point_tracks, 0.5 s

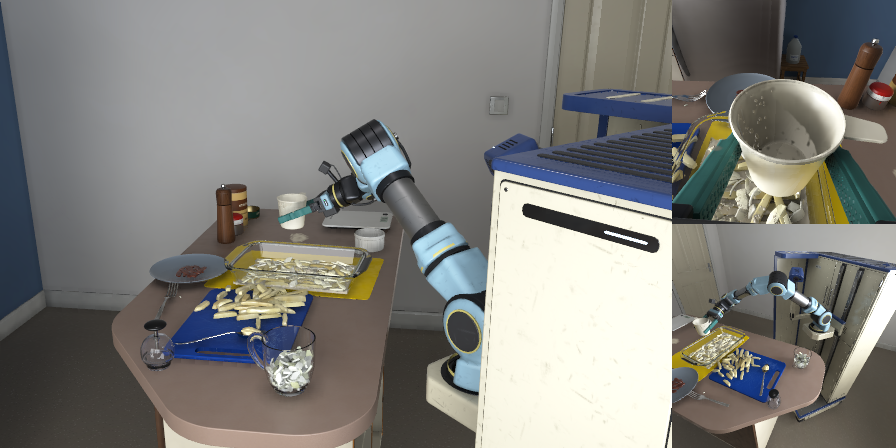R -125 -25 1750, -87 32 37, 28 -30 91, 70. Camera 1618, 0 -95 -30
0: (327.0, 198.3, 1.706)
1: (281.5, 218.7, 1.709)
2: (293.1, 208.8, 1.791)

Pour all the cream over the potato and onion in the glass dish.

0: (326.7, 198.2, 1.707)
1: (281.4, 218.6, 1.711)
2: (292.8, 208.8, 1.791)
